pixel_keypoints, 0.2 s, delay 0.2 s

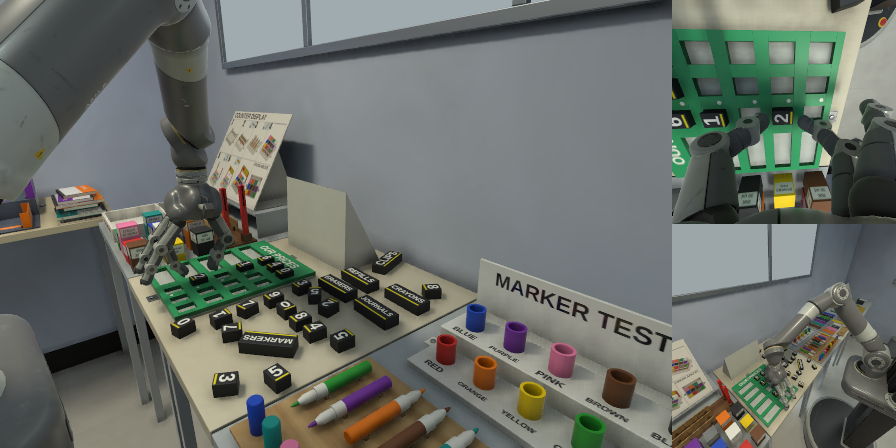R -295 84 858, -3 96 28, -84 12 -53, 38, tips 0 -32 175, 30 105 171, 0 29 179, -30 108 170. Base. Camera 1253, -3 -95 -32

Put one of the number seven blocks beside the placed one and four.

R381484429399571419368568456t500501500i500519487m500501500r500513490 B500500500
